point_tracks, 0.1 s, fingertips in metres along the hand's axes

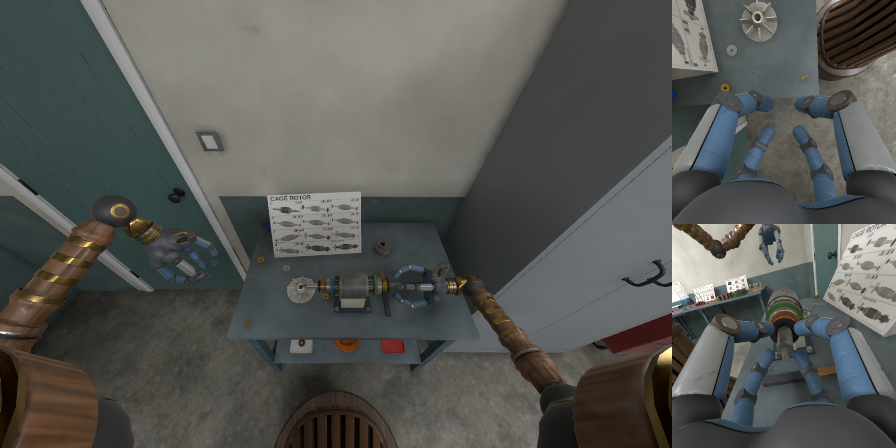R 236 237 856, -100 0 0, 0 20 98, 48, tips 0 -33 178, 34 0 178, 0 34 179, -34 0 178. L -433 151 735, 38 65 66, 59 38 -71, 48, tips 0 34 179, 34 0 179, 0 -34 179, -34 0 179. Base. Head 0 46. Camera 896, 0 -69 -72
0: (428.1, 285.1, 0.856)
1: (399.1, 285.6, 0.823)
2: (394.4, 284.4, 0.889)
3 thumb: (0.000, -0.033, 0.178)
4 index: (0.034, 0.000, 0.178)
5 middle: (0.000, 0.034, 0.179)
6 ring: (-0.034, 0.000, 0.178)
10: (171.3, 248.1, 0.656)
11: (204.8, 274.7, 0.711)
12: (201.2, 263.8, 0.759)
13 thumb: (0.000, 0.034, 0.179)
14 index: (0.034, 0.000, 0.179)
15 middle: (0.000, -0.034, 0.179)
16 ring: (-0.034, 0.000, 0.179)
base: (0.000, 0.000, 0.000)
head: (-0.002, 0.804)

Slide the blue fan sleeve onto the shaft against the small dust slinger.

0: (435.7, 285.0, 0.856)
1: (407.0, 285.6, 0.822)
2: (401.7, 284.4, 0.889)
4 index: (0.034, 0.000, 0.179)
6 ring: (-0.034, 0.000, 0.179)
10: (171.4, 248.1, 0.656)
11: (204.9, 274.7, 0.711)
12: (201.3, 263.8, 0.760)
head: (-0.004, 0.807)
